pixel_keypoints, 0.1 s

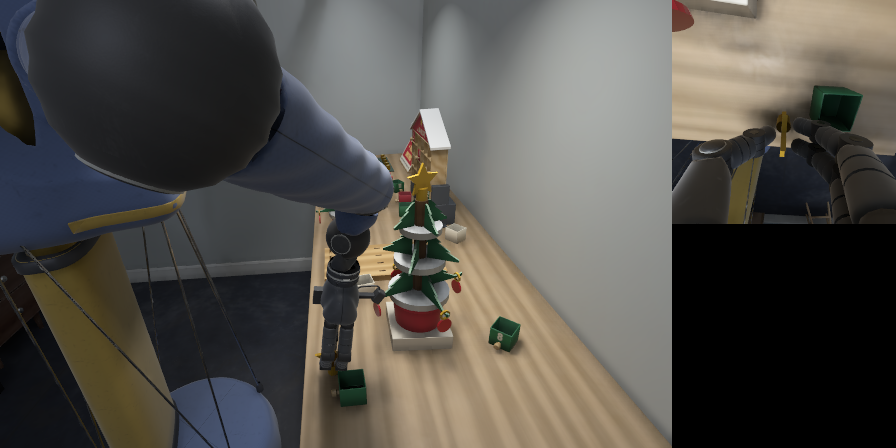R -8 259 757, -11 90 42, 5 42 -90, 20, tips 0 -22 177, 15 21 178, -15 21 178. Base. Camera 611, -6 -90 -43

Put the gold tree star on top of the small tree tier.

R502619499495678503496703496t500500500i500500500m500500500 B500500500
